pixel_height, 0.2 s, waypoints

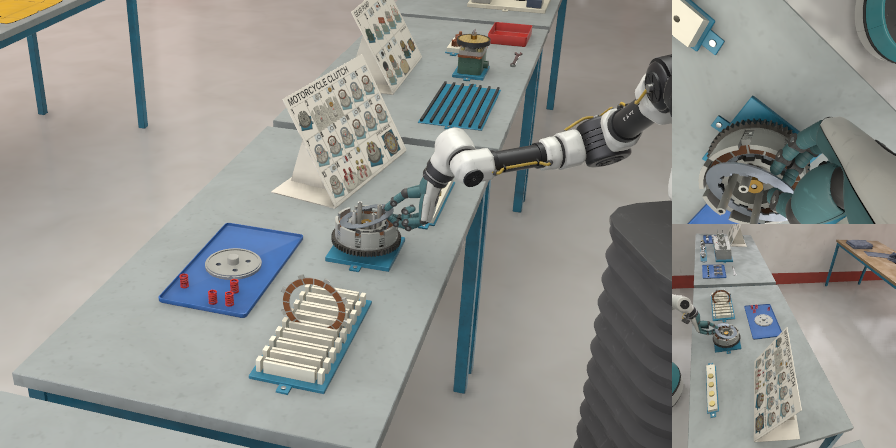R 133 943 1843, -87 42 25, 40 91 -13, 9, tips 15 33 124, 24 60 125, 6 55 122, -10 41 61, -22 39 55. Base. Camera 1054, 0 47 88, 100 -1 0

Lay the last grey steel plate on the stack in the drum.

R392212109500500500506t500500500i501500500m501514504r500500502l501500503 B500500500
